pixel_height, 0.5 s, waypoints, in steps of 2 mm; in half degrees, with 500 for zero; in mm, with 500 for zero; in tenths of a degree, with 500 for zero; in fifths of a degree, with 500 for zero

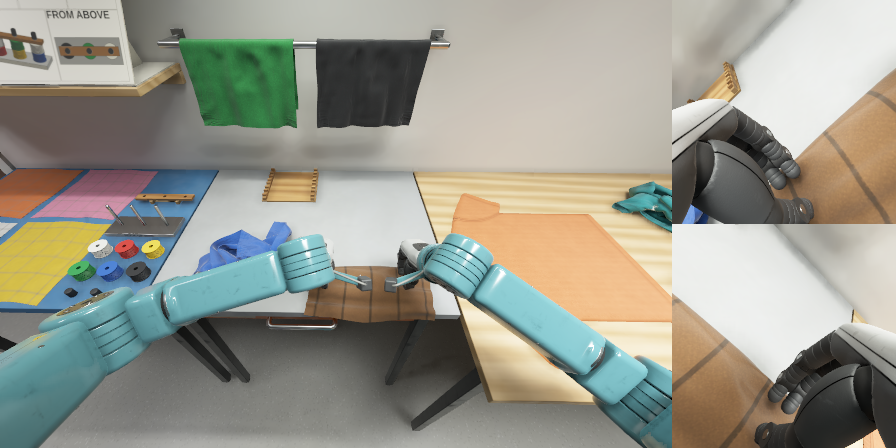R 152 484 321, 0 100 2, 1 -2 100, 20, tips 15 29 124, 21 64 125, 4 64 125. L -25 484 322, 0 100 1, 0 1 -100, 20, tips 16 -30 124, 21 -64 126, 4 -65 125. Base. Head 0 45. Camera 1290, 0 71 71, 100 0 0

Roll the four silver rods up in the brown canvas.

R405282402500500500501t500499500i500500500m500500500 L323282402500500500501t500500500i501499500m500500500 B500500500 E500500
